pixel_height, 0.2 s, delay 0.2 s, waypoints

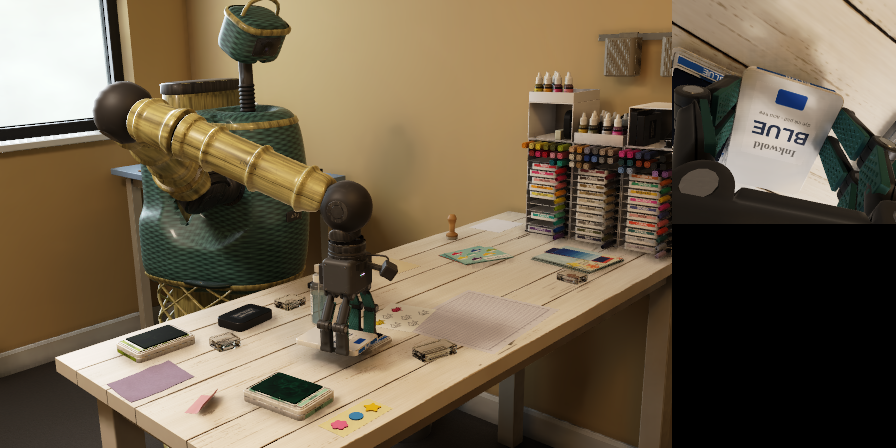R 6 497 1192, -1 100 0, -51 -1 -86, 83. Base. Camera 542, -1 24 97, 100 3 0

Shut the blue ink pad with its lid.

R363324038501519500489 B500500500
